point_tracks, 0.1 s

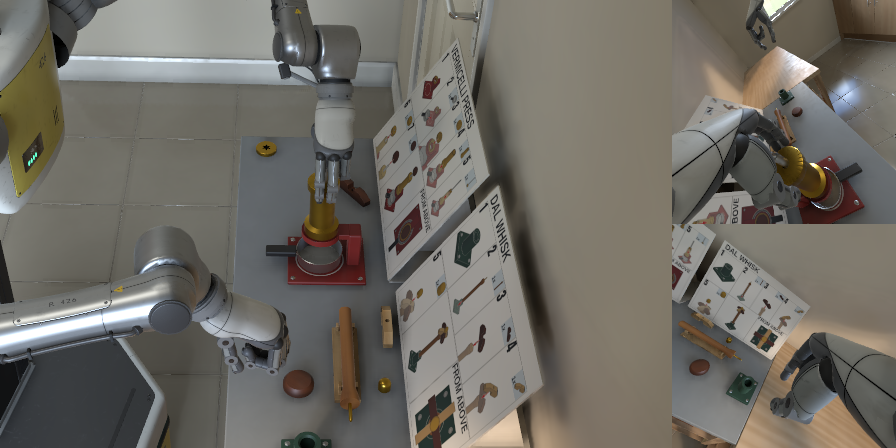R -111 192 1444, -5 73 68, 100 5 3, 17, tips 15 28 134, 17 74 135, 6 47 80, -11 43 71. L -21 -76 1843, -6 72 69, -8 -69 72, 63, tips 12 -11 134, 26 -90 135, 7 -90 135, -11 -43 71. Camera 1397, 5 -73 -68
0: (254.4, 303.9, 1.362)
1: (240.9, 362.6, 1.444)
2: (267.7, 363.7, 1.445)
3: (0.015, 0.028, 0.134)
4: (0.017, 0.074, 0.135)
5: (0.006, 0.047, 0.080)
6: (-0.011, 0.043, 0.071)
10: (326.4, 125.9, 1.760)
11: (321.2, 164.3, 1.872)
12: (324.4, 195.6, 1.813)
13: (0.012, -0.011, 0.134)
14: (0.026, -0.090, 0.135)
15: (0.007, -0.090, 0.135)
16: (-0.011, -0.043, 0.071)

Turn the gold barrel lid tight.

0: (254.7, 304.1, 1.362)
1: (241.4, 362.8, 1.443)
2: (267.9, 363.9, 1.444)
4: (0.016, 0.073, 0.135)
10: (325.4, 125.3, 1.760)
11: (317.8, 164.5, 1.872)
12: (327.5, 195.1, 1.813)
13: (0.012, -0.012, 0.134)
14: (0.025, -0.091, 0.135)
16: (-0.010, -0.043, 0.071)
